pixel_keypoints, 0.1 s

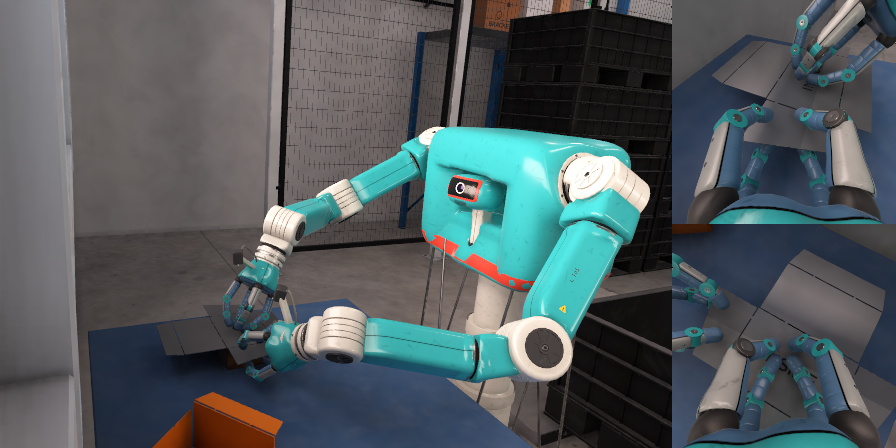R -186 190 987, -39 88 -29, -30 17 94, 14, tips 0 -14 123, 15 0 123, 0 13 122, -13 0 122. L -141 225 911, -70 28 65, 25 -76 59, 36, tips 0 25 123, 25 0 123, 0 -25 123, -25 0 123. Base. Camera 500, 7 -97 -24

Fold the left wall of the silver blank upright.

R428573505404659494400657520t500500500i500500499m500528506r471500506 L463674498425664501412711497t500500500i500500500m500500500r500500500 B500500500
